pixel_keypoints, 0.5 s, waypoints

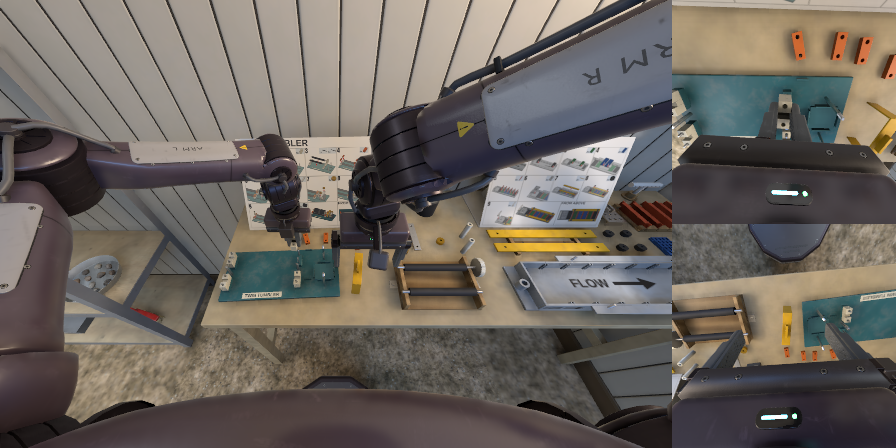R 63 74 458, 0 64 77, -100 0 0, 110. L -120 51 646, 0 64 77, 100 2 -2, 15. Base. Head 0 50. Camera 625, 0 -64 -77

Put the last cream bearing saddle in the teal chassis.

R537495501 L453489481463531484456532482 B500500500 E500500
